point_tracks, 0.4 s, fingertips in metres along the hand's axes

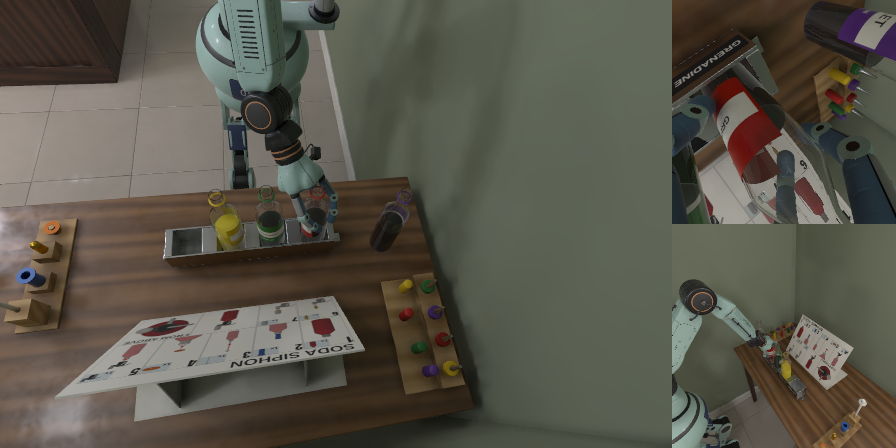R -35 -10 753, 35 79 50, 57 24 -78, 61, tips 0 -74 145, 18 12 149, -16 12 149. Base. Camera 811, 10 -44 -89
0: (296.1, 170.3, 0.692)
1: (309.0, 214.4, 0.784)
2: (329.1, 223.1, 0.721)
3 thumb: (0.000, -0.074, 0.145)
4 index: (0.018, 0.012, 0.149)
5 middle: (-0.016, 0.012, 0.149)
base: (0.000, 0.000, 0.000)

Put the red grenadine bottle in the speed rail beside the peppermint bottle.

0: (295.9, 171.2, 0.694)
1: (306.0, 213.7, 0.796)
2: (332.1, 225.3, 0.714)
3 thumb: (0.000, -0.080, 0.146)
4 index: (0.030, 0.019, 0.149)
5 middle: (-0.030, 0.019, 0.149)
